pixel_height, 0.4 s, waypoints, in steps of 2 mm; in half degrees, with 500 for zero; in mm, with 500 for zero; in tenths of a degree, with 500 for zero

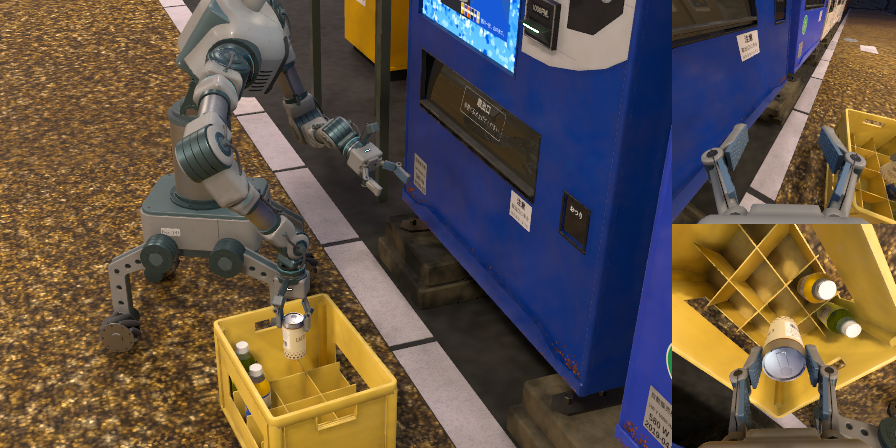R -109 1250 1787, 0 100 1, -97 0 24, 52. L 133 1037 2069, 63 35 -69, -74 0 -67, 87. Base. Camera 1561, 0 48 87, 100 1 0

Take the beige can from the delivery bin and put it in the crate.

R294375079501514501492 L392184262500500500500 B500500500
